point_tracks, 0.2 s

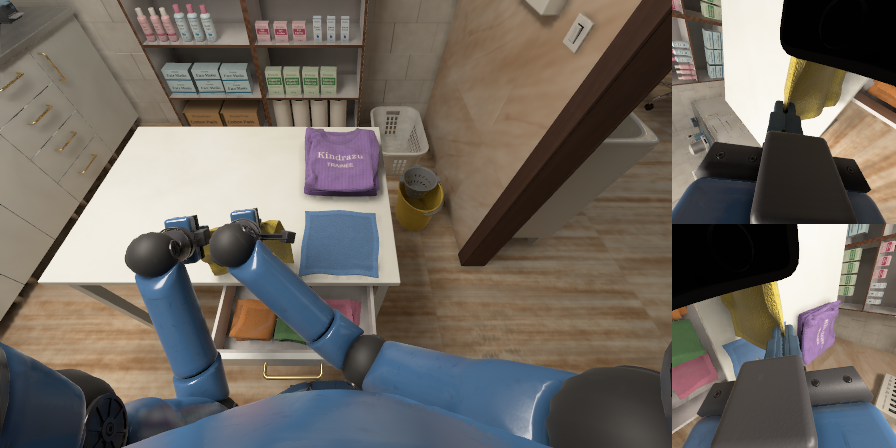R -199 2 698, -11 -15 98, -11 -98 -16, 5. L -326 19 687, -11 -14 98, 12 98 15, 4. Base. Head 0 55. Camera 1598, 0 -57 -82
0: (244.6, 232.9, 0.580)
1: (255.4, 228.9, 0.700)
2: (253.7, 218.9, 0.696)
10: (179.8, 240.9, 0.569)
11: (202.0, 235.7, 0.689)
12: (200.1, 226.0, 0.685)
base: (0.000, 0.000, 0.000)
head: (-0.002, 0.960)

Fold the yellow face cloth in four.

0: (247.7, 229.6, 0.609)
1: (257.3, 225.2, 0.728)
2: (256.0, 217.6, 0.725)
10: (185.9, 237.0, 0.597)
11: (205.9, 231.7, 0.717)
12: (204.4, 224.0, 0.714)
